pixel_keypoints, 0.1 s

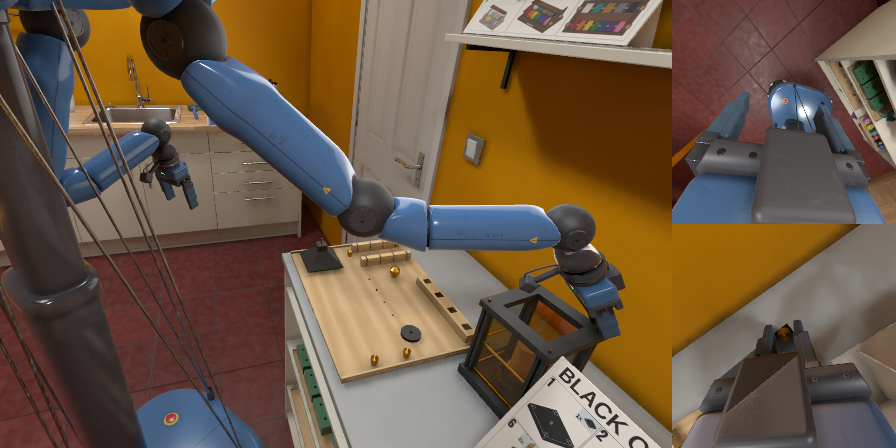R 480 178 662, 52 77 36, -9 47 -88, 27. L -478 -75 1142, 4 78 63, 86 29 -42, 94. Base. Camera 671, 6 -87 -48

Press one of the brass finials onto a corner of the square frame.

R749566490761625491775653491 L333412500 B500500500
